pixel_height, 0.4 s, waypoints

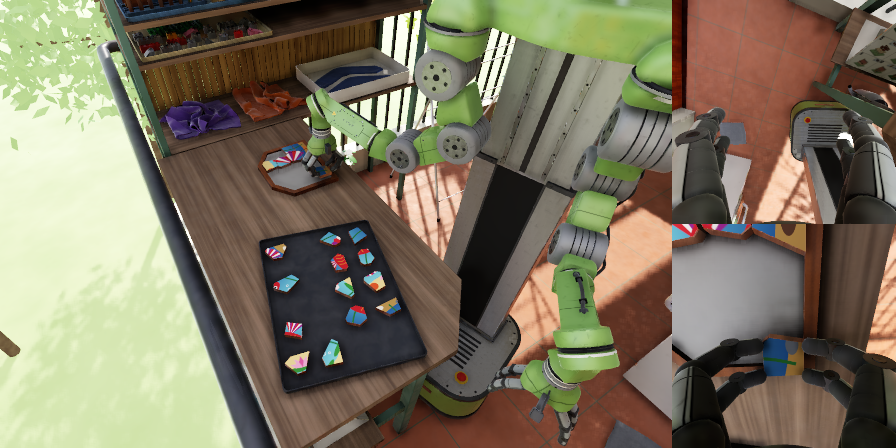R -52 840 1077, -1 100 0, 88 1 47, 37, tips 19 -28 131, 18 26 131, -18 27 131, -18 -28 131. L 390 833 291, 0 100 0, -73 0 68, 126, tips 18 74 147, 18 -74 147, -18 -74 147, -18 74 147. Base. Camera 872, -1 72 70, 100 1 0

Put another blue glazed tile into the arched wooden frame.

R322171030500501500485t499508497i501487495m501486494r501515494 L529405039 B500500500
